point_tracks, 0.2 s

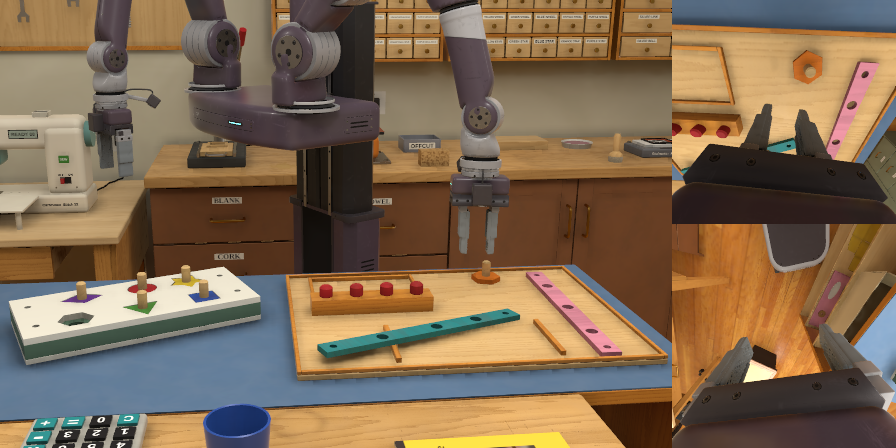R -461 -121 1663, 0 96 27, 60 22 -77, 94. L 244 38 1380, -1 98 20, 100 2 -5, 34. Base. Camera 501, 0 -96 -27
0: (110.6, 107.9, 1.630)
1: (104.9, 161.0, 1.707)
2: (125.7, 169.9, 1.619)
10: (478.9, 176.2, 1.356)
11: (491.3, 245.1, 1.379)
12: (459.7, 244.3, 1.381)
base: (0.000, 0.000, 0.000)

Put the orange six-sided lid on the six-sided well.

0: (110.8, 107.9, 1.631)
1: (105.0, 161.0, 1.707)
2: (125.8, 169.8, 1.619)
10: (487.3, 176.9, 1.397)
11: (499.9, 243.4, 1.421)
12: (469.4, 243.4, 1.421)
